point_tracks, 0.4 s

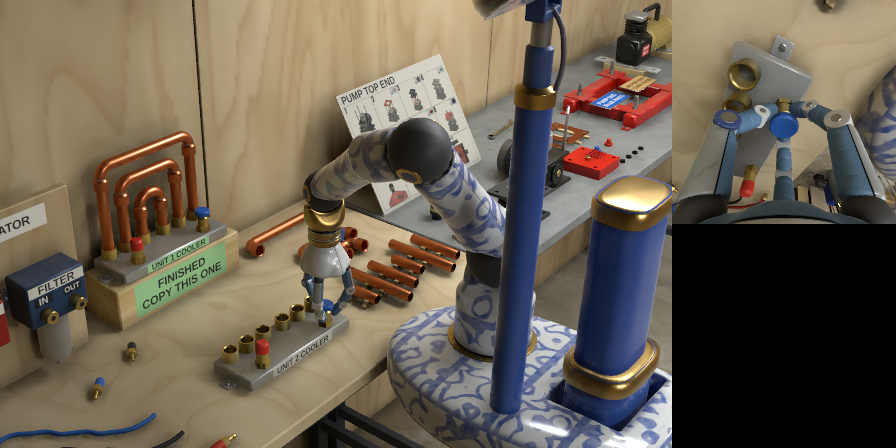R -20 162 1832, 0 88 47, 69 34 -64, 17, tips 0 -17 146, 15 7 146, -15 9 147. Base. Camera 1053, 0 -88 -47
0: (323.7, 253.6, 1.776)
1: (317.7, 305.0, 1.844)
2: (331.2, 312.8, 1.820)
3: (0.000, -0.017, 0.146)
4: (0.015, 0.007, 0.146)
5: (-0.015, 0.009, 0.147)
base: (0.000, 0.000, 0.000)

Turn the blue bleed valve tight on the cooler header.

0: (324.3, 253.6, 1.775)
1: (314.5, 306.0, 1.840)
2: (335.1, 311.5, 1.823)
3: (0.000, -0.020, 0.146)
4: (0.017, 0.009, 0.145)
5: (-0.018, 0.010, 0.146)
